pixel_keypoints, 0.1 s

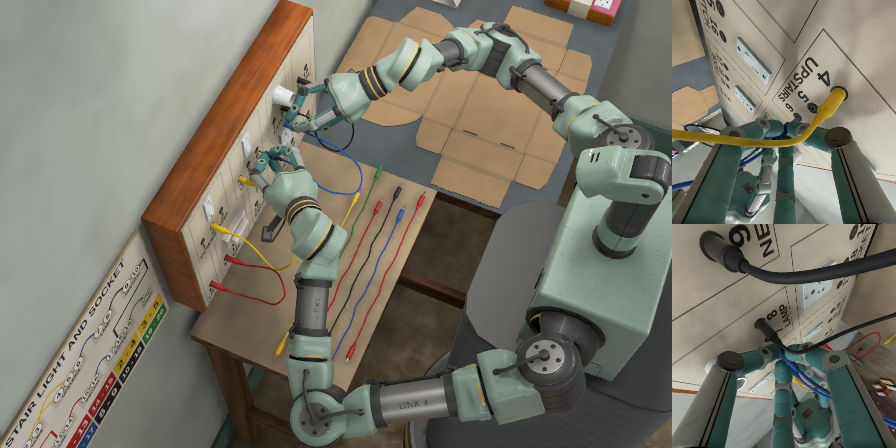R -75 -186 1607, -87 41 28, 42 91 -3, 8, tips 0 -13 146, 11 4 144, -10 4 143. L -116 -118 1571, -37 -62 69, -92 16 -36, 7, tips 0 13 146, 11 -3 144, -10 -3 143. Base. Camera 1660, 0 -49 -87

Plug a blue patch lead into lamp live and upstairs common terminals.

R511305501453340501457355501t500500500i490499495m509500496 L456460501429402502439400500t500501500i491501496m509501496 B500500500
